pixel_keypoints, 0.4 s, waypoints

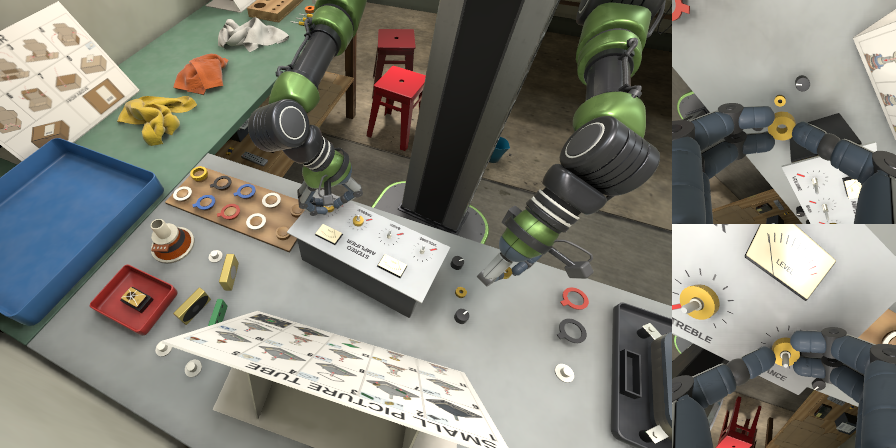R -13 -33 744, 3 58 81, -99 13 -5, 12, tips 0 -15 128, 12 14 130, -12 14 131. L 278 81 591, 4 58 81, -84 46 -29, 13, tips 0 15 130, 12 -16 131, -12 -14 131. Base. Camera 703, -4 -58 -81

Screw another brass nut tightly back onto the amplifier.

R490415501496480493490471508t500506497i500494497m500494497 L694511500661575503668567497t500496498i500505498m500502499 B500500500
